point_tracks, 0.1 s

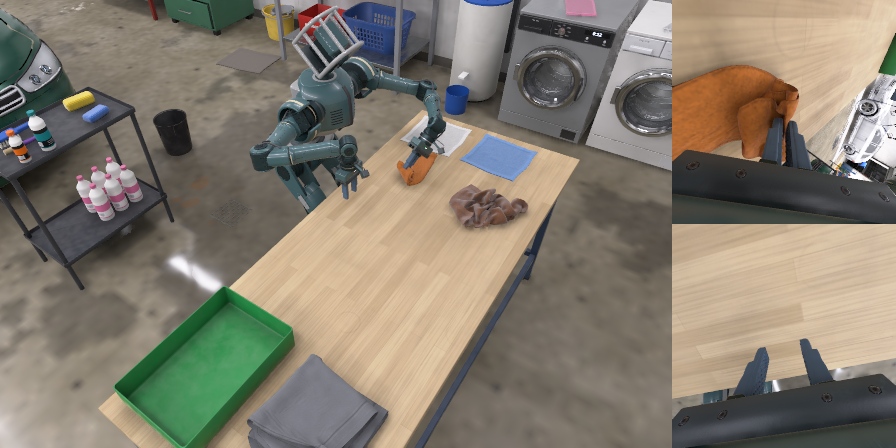R 52 -120 1857, 5 72 69, -59 58 -56, 42. L 299 -241 2083, -56 80 21, -61 -22 -76, 6. Base. Camera 1350, -4 -72 -69
0: (348.0, 165.5, 1.774)
1: (353.7, 186.6, 1.875)
2: (344.2, 195.6, 1.840)
10: (423.0, 141.9, 2.057)
11: (404.4, 164.8, 2.073)
12: (407.6, 166.7, 2.093)
base: (0.000, 0.000, 0.000)

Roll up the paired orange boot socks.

0: (348.0, 165.5, 1.774)
1: (353.7, 186.6, 1.874)
2: (344.2, 195.6, 1.840)
10: (423.4, 143.0, 2.063)
11: (404.8, 165.7, 2.077)
12: (407.7, 167.6, 2.097)
